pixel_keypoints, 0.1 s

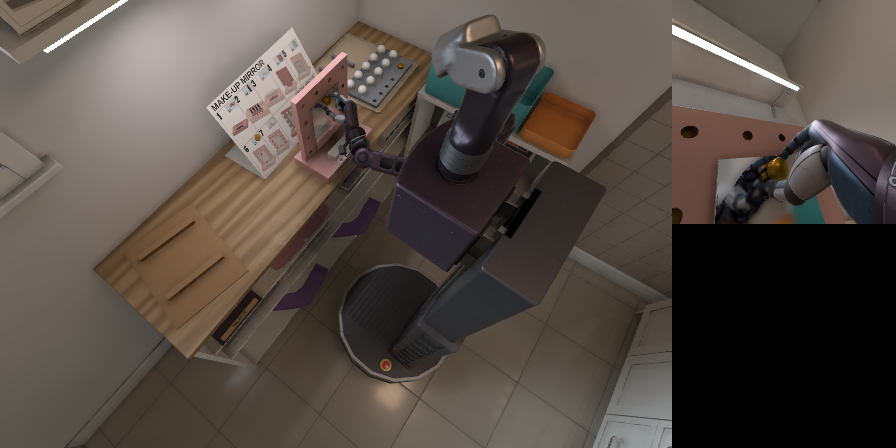R -21 -372 1052, -80 -53 29, 37 -81 -46, 17, tips 13 18 104, 13 60 105, 6 37 59, -8 34 52, -18 34 47. Base. Camera 1817, -4 -43 -90

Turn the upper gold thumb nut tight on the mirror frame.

R524343500491327509492306491t500500500i500500500m499500502r500500503l500500501 B500500500
